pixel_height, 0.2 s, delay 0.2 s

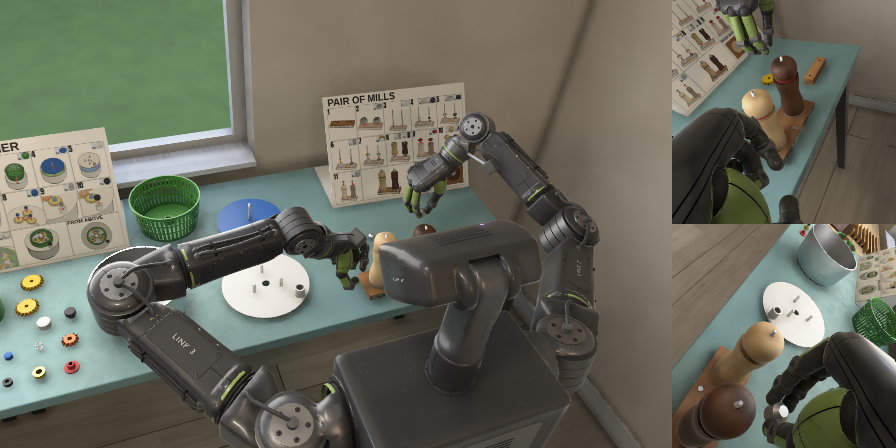R 253 881 1028, 0 100 0, -94 0 -33, 9, tips 15 33 124, 23 56 125, 6 58 126, -10 43 56, -22 42 50. L 100 861 790, 35 92 -16, -41 0 -91, 13, tips 18 -27 107, 17 -67 108, 6 -44 74, -10 -40 66, -22 -39 59. Base. Camera 1079, 4 67 74, 100 -6 0

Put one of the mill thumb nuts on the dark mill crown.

R421210198500499500491t500510497i500496499m500493496r500499500l501499500 L359277218500500500499t499500499i500500500m500500500r500500500l500500500 B500500500
